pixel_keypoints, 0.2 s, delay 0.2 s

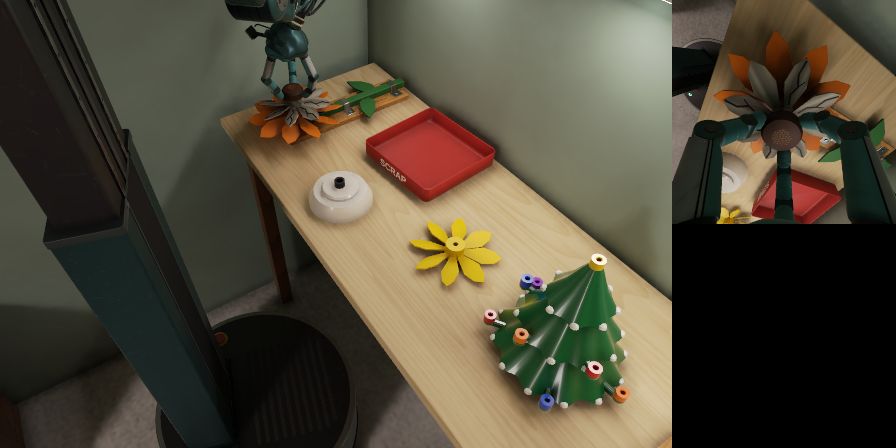R -100 -312 1232, 6 68 73, 85 -42 32, 47, tips 0 -33 153, 26 15 152, -29 17 152. Base. Camera 805, -6 -68 -73

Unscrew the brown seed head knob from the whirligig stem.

R450225500441295514472298486t500500499i503502500m498501500 B500500500
